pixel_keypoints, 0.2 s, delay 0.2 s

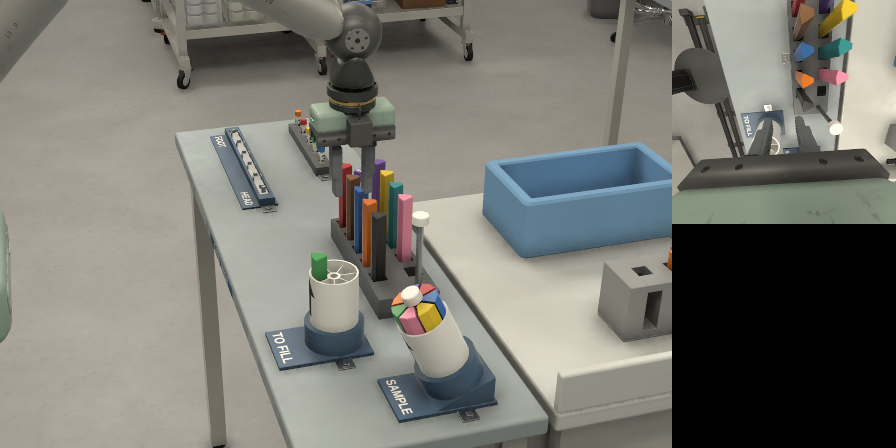R 22 -55 1504, 0 88 47, 96 -13 24, 32. Base. Camera 859, 0 -88 -47

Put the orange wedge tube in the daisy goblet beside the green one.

R532339552513455550549448550
